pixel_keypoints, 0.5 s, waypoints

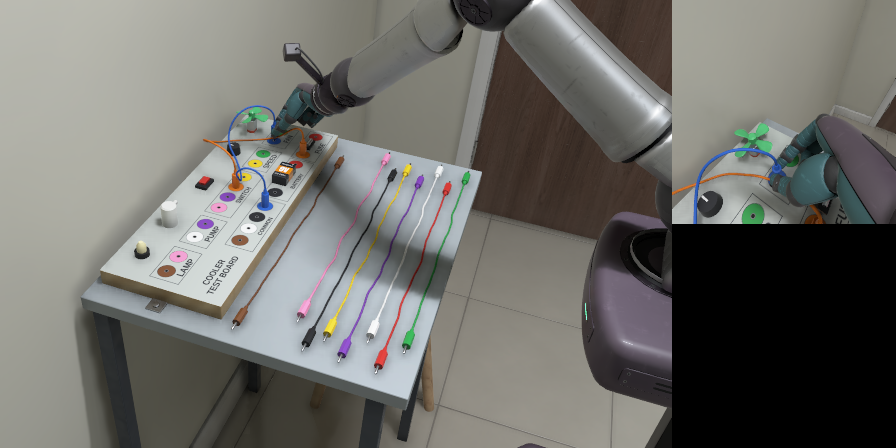R -107 -178 1296, -64 59 49, 7 -60 80, 1, tips 15 35 125, 16 56 126, 7 45 64, -10 43 57, -22 42 52. Base. Camera 1534, 7 -79 -61

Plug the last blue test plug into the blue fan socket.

R482291501441360503442355499t502518494i504481493m500500500r500501499l500500499 B500500500
